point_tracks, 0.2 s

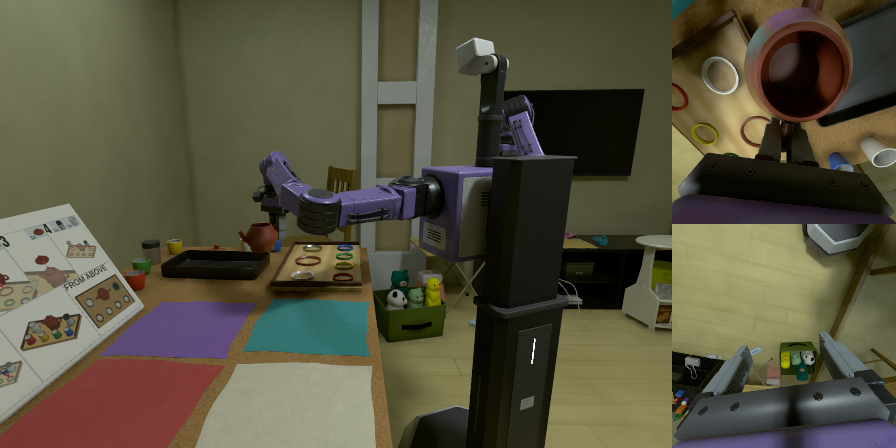R 740 -223 1645, 1 98 22, -94 9 -34, 94. L -179 33 1169, 1 98 22, -79 -13 60, 13. Base. Camera 410, -1 -98 -22
0: (507.1, 143.7, 1.619)
1: (514.7, 171.3, 1.665)
2: (494.2, 172.3, 1.626)
10: (275.5, 195.4, 1.143)
11: (273.6, 233.0, 1.179)
12: (281.1, 234.5, 1.159)
base: (0.000, 0.000, 0.000)

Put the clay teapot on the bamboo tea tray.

0: (507.2, 143.7, 1.619)
1: (514.8, 171.3, 1.665)
2: (494.3, 172.3, 1.626)
10: (286.3, 194.4, 1.176)
11: (285.2, 231.4, 1.207)
12: (290.5, 232.0, 1.198)
